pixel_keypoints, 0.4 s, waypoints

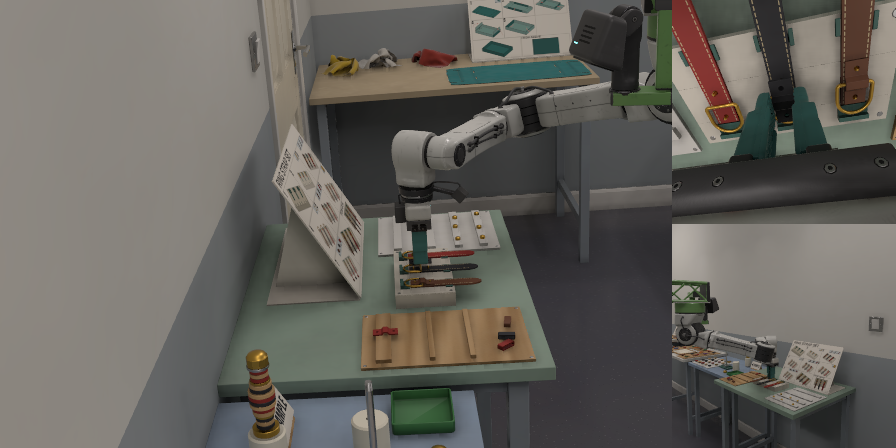R 172 63 1870, 9 93 36, -4 37 -93, 21. Base. Camera 805, -9 -93 -36

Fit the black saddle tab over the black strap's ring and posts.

R581472502583549501584559504 B500500500
